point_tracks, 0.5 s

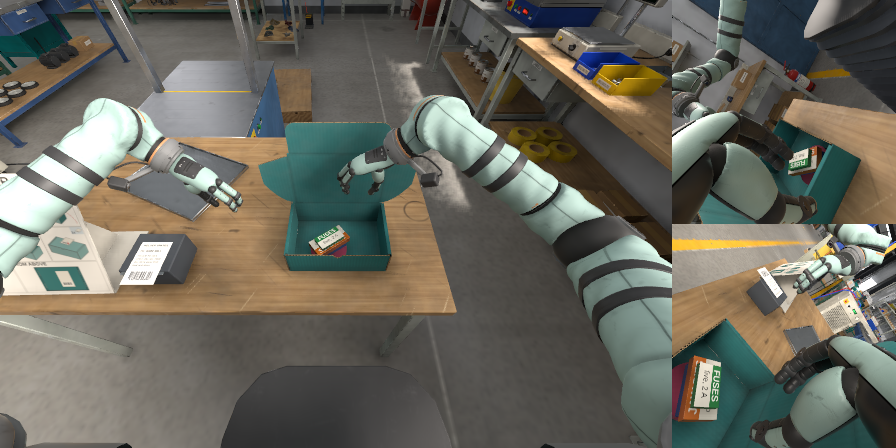R 50 -75 540, -9 48 87, -99 -9 -6, 39, tips 13 13 105, 18 65 105, 4 65 105. L -233 -41 520, 20 52 83, -93 -16 32, 38, tips 13 -14 104, 17 -65 105, 4 -64 105. Base. Head 0 48. Camera 1406, 0 -60 -80
0: (369.9, 147.2, 0.436)
1: (371.4, 189.9, 0.542)
2: (344.5, 187.3, 0.539)
3: (0.013, 0.013, 0.105)
4: (0.018, 0.065, 0.105)
5: (0.004, 0.065, 0.105)
10: (182.8, 162.0, 0.420)
11: (212.7, 201.8, 0.529)
12: (234.6, 205.5, 0.510)
13: (0.013, -0.014, 0.104)
14: (0.017, -0.065, 0.105)
15: (0.004, -0.064, 0.105)
base: (0.000, 0.000, 0.000)
head: (0.001, 0.836)

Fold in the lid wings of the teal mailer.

0: (411.9, 135.5, 0.436)
1: (398.1, 174.4, 0.550)
2: (374.8, 177.6, 0.534)
3: (0.013, 0.014, 0.105)
4: (0.018, 0.064, 0.105)
5: (0.003, 0.065, 0.105)
10: (198.5, 141.2, 0.438)
11: (228.9, 178.5, 0.553)
12: (247.4, 185.2, 0.529)
14: (0.018, -0.065, 0.105)
